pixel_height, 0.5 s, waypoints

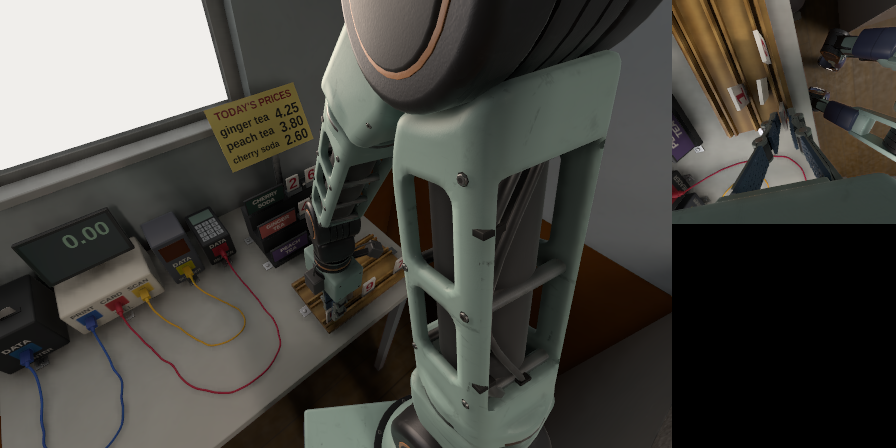R -5 609 308, 0 100 0, 61 0 -79, 16. Base. Head -5 48. Camera 665, 0 74 67, 100 0 0

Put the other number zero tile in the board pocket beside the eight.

R332307055501499500484 B500500500
